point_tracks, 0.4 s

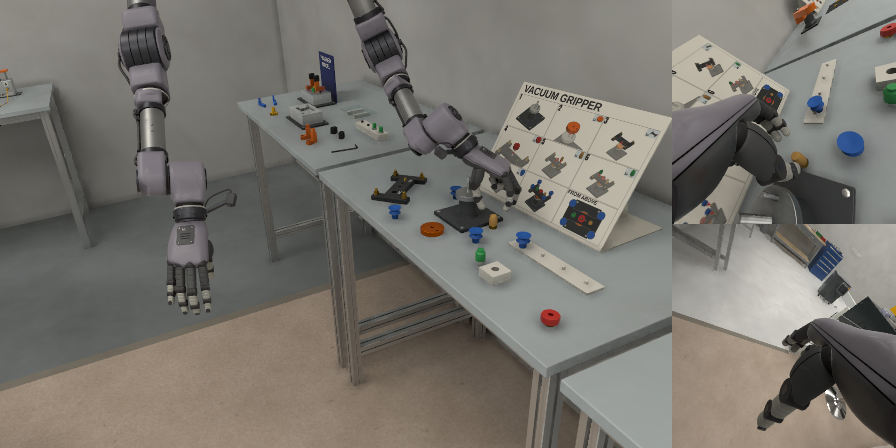R -257 130 1101, 8 89 46, 6 45 -89, 96, tips 15 -12 123, 26 105 124, 5 106 125, -16 106 122, -40 102 103. L 367 -45 1288, 17 91 37, -88 -3 48, 42, tips 15 -18 124, 23 -75 125, 5 -75 125, -11 -40 66, -27 -37 60. Base. Camera 640, -8 -89 -46
0: (193.4, 235.7, 1.046)
1: (209.5, 273.2, 1.153)
2: (200.9, 305.9, 1.050)
3: (0.015, -0.012, 0.123)
4: (0.026, 0.105, 0.124)
5: (0.005, 0.106, 0.125)
6: (-0.016, 0.106, 0.122)
7: (-0.040, 0.102, 0.103)
10: (489.9, 153.7, 1.244)
11: (480.0, 203.2, 1.302)
12: (507.0, 203.6, 1.273)
13: (0.015, -0.018, 0.124)
14: (0.023, -0.075, 0.125)
15: (0.005, -0.075, 0.125)
16: (-0.011, -0.040, 0.066)
17: (-0.027, -0.037, 0.060)
base: (0.000, 0.000, 0.000)

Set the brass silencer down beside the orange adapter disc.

0: (193.3, 235.7, 1.046)
1: (209.5, 273.1, 1.153)
2: (200.9, 305.9, 1.050)
10: (495.1, 159.8, 1.239)
11: (479.5, 206.6, 1.306)
12: (506.4, 209.9, 1.280)
14: (0.023, -0.076, 0.126)
15: (0.005, -0.076, 0.125)
